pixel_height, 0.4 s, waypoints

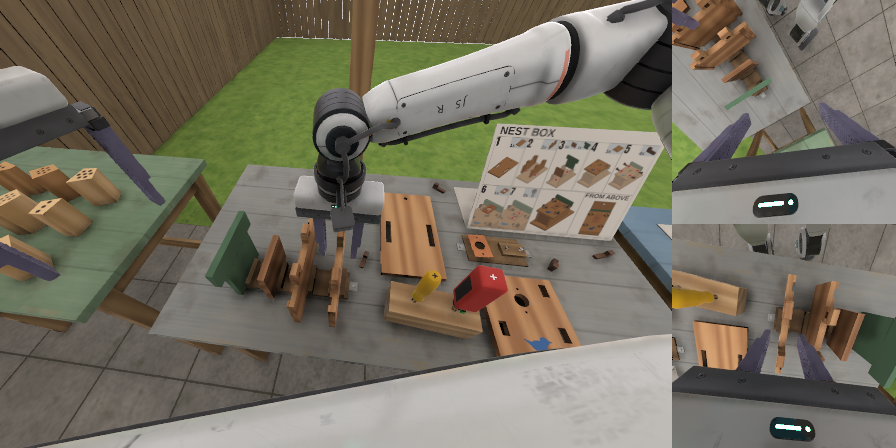R 5 388 241, 0 100 0, -99 0 12, 50. L -308 237 181, 0 100 0, -50 0 -87, 128. Base. Head -9 52. Camera 565, 0 78 62, 100 0 0

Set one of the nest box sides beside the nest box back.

R337269087501499501500 L104227328 B500500500
